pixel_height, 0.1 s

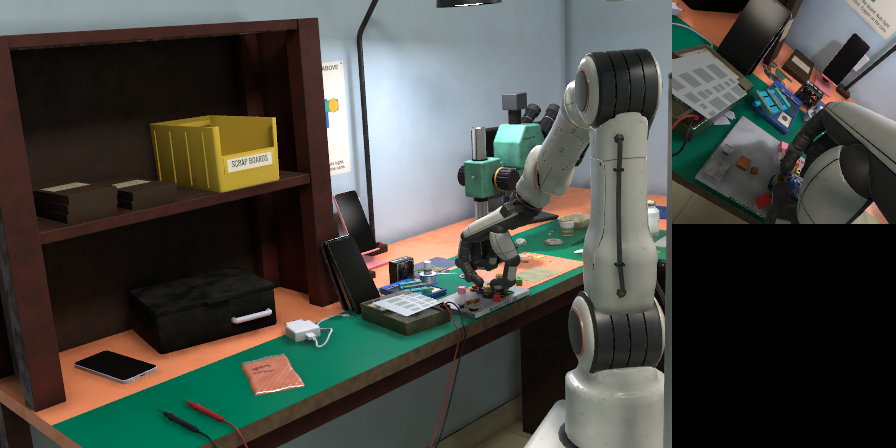R 274 528 1611, -1 100 3, -67 -3 74, 6, tips 24 47 155, 26 85 158, 9 64 99, -14 59 88, -30 58 80. Camera 560, -2 22 97, 100 8 0

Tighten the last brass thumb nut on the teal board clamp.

R487287032500500500494t488505500i511495500m500500500r500500500l500500500
